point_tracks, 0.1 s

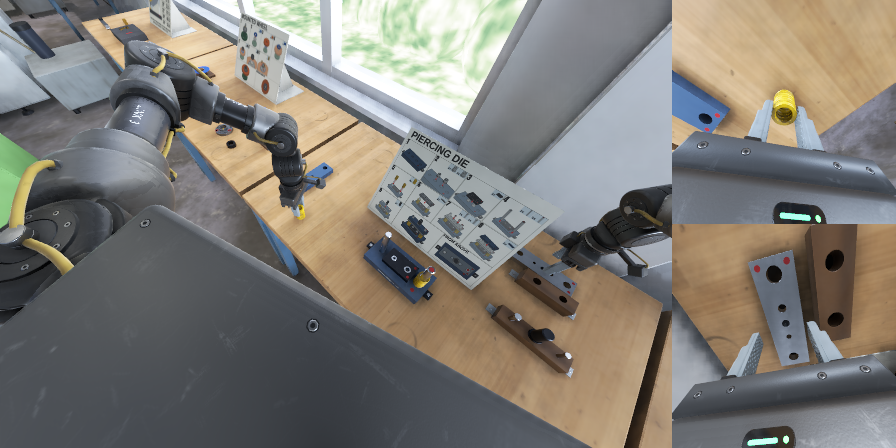R 639 113 656, 0 53 85, -74 58 -36, 63. L -128 -53 774, 0 53 85, -28 82 -50, 31. Base. Camera 676, 0 -53 -85
0: (593.6, 243.0, 0.554)
1: (558.7, 252.7, 0.671)
2: (547.8, 270.7, 0.641)
10: (292.3, 184.1, 0.672)
11: (295.1, 213.4, 0.761)
12: (300.6, 201.8, 0.787)
base: (0.000, 0.000, 0.000)

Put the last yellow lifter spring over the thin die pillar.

10: (293.1, 182.3, 0.661)
11: (297.6, 208.5, 0.758)
12: (299.8, 204.0, 0.768)
